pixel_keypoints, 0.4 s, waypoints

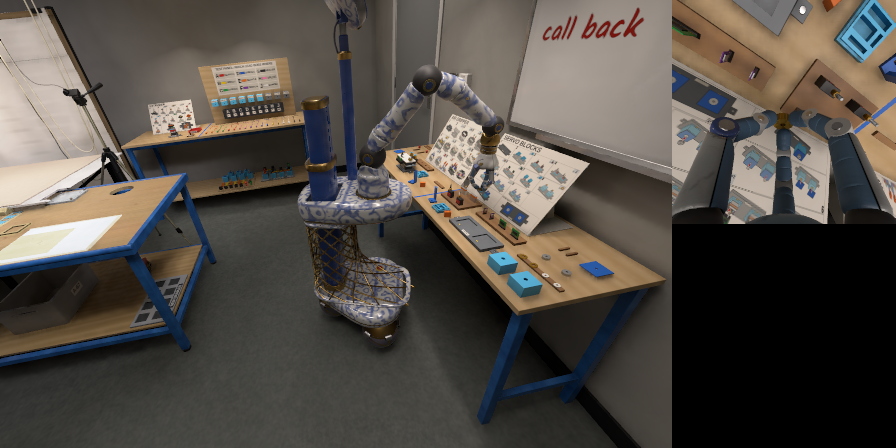R 619 -160 1213, 10 84 53, -23 -50 83, 16, tips 0 -18 146, 14 7 145, -13 7 145. Base. Camera 1392, -9 -84 -53

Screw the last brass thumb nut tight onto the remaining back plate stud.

R648402500645444505642441495t500503499i497499499m504497498 B460577500
